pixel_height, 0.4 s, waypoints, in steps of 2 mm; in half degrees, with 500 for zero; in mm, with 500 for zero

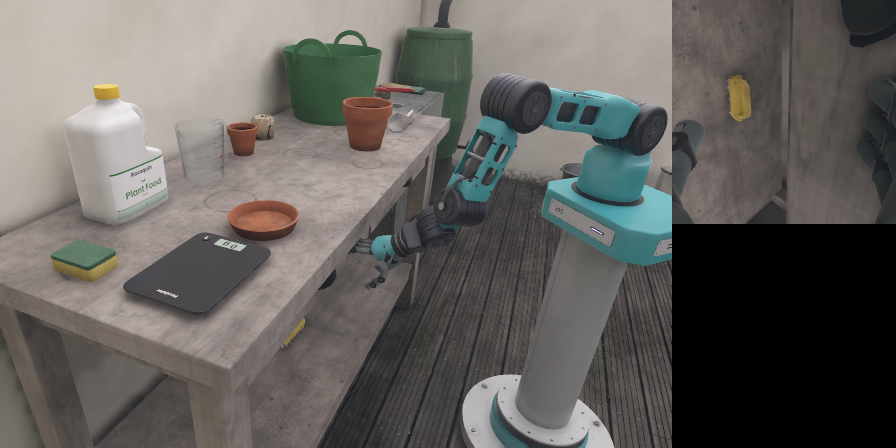R 70 620 968, -71 65 25, -62 -76 20, 93, tips 0 -55 122, 19 52 123, 0 53 123, -19 50 124. Camera 1361, 1 46 89, 100 -3 0

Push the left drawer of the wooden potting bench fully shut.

R373267377499499498501t500500500i500501500m500500500r500515496
